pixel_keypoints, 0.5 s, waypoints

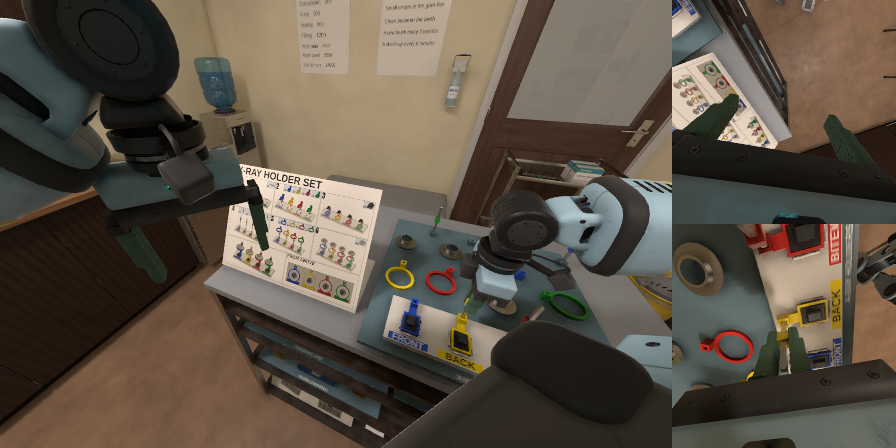R 275 162 457, 0 81 59, -39 54 -74, 13. L -154 38 283, 0 81 59, -89 27 -36, 110. Base. Camera 1358, 0 -81 -59

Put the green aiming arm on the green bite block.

R661545475635597489636623469 L338406504318569502430521502 B500500500
